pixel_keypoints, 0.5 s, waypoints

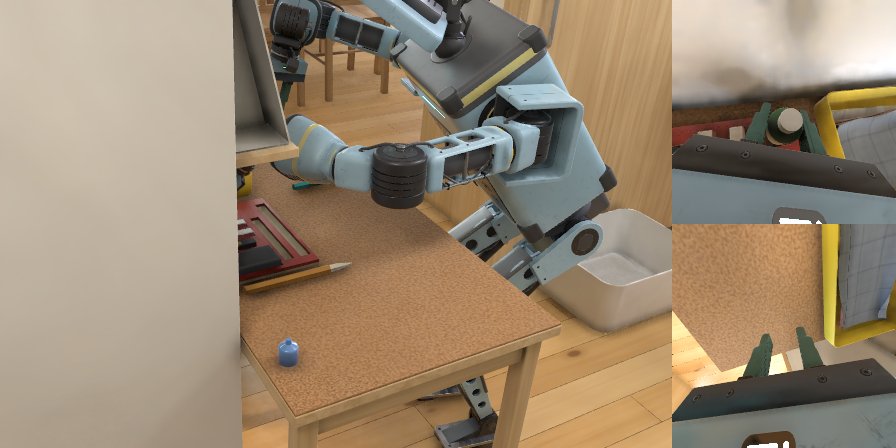R -152 -280 1813, -25 85 45, -85 3 -53, 35. L -296 -43 1543, -75 62 23, -16 -51 85, 36. Base. Camera 796, 4 -87 -50

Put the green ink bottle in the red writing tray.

L396412502354460500354478503 B500500500
